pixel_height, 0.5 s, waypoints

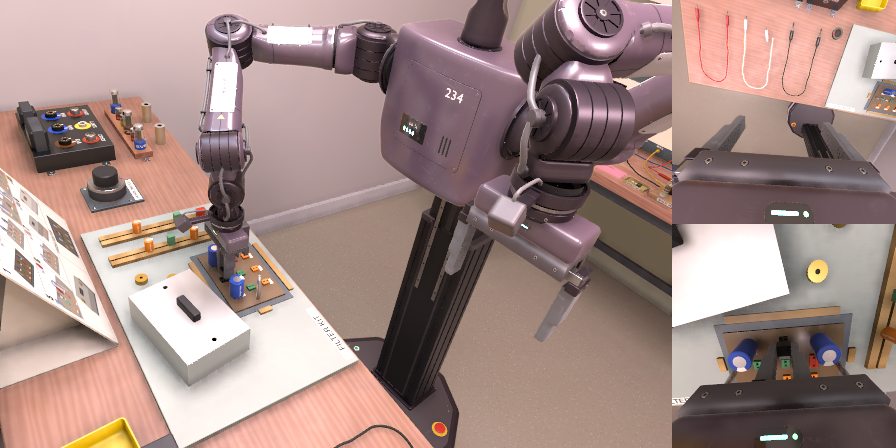R -132 737 801, 0 100 0, -58 0 82, 19. L 233 361 398, 0 100 0, -66 0 75, 110. Base. Camera 789, 8 59 80, 99 -14 0

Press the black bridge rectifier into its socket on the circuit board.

R225272038499501500481 L497293429 B500500500
